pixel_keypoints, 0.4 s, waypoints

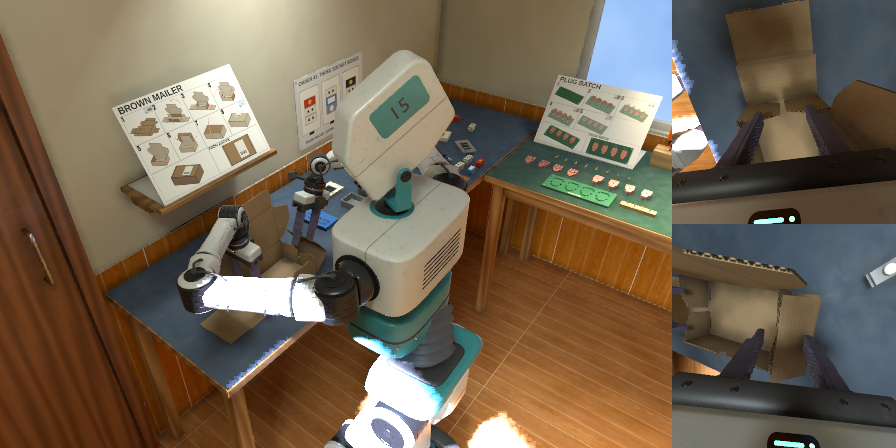R -108 50 1776, -22 91 34, 58 -16 80, 62. L -260 177 1626, 8 76 65, -80 -34 50, 67. Base. Camera 1167, -4 -81 -58

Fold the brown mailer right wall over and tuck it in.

R462476478448531482463524478 L405553509402588509424606505 B500500500
